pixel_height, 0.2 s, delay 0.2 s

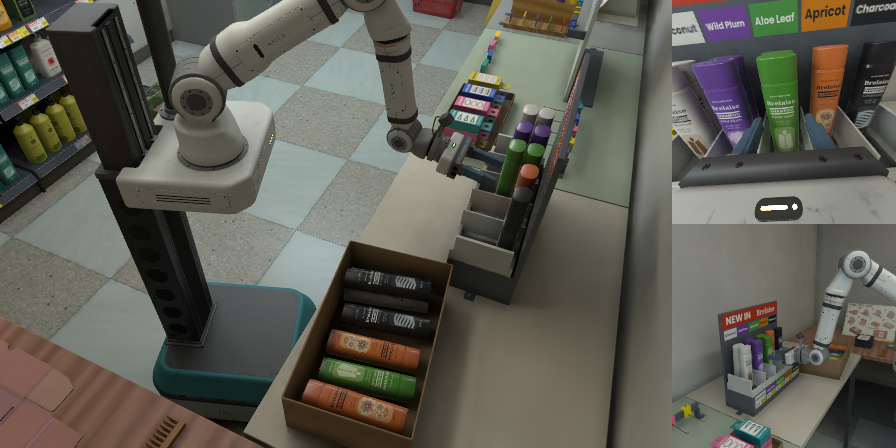R 355 743 913, 89 18 -42, -43 0 -90, 60. Base. Camera 937, -1 71 71, 100 1 0

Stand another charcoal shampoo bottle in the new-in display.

R473173198521512499500 B500500500
